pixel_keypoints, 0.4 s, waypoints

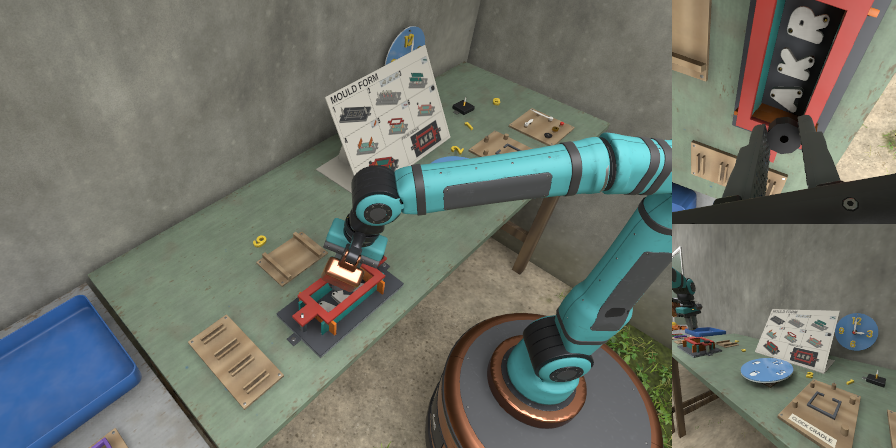R 14 101 974, -25 67 70, 93 37 -2, 25. Camera 910, 1 -69 -72

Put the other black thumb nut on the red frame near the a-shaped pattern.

R469545462462604465480601471
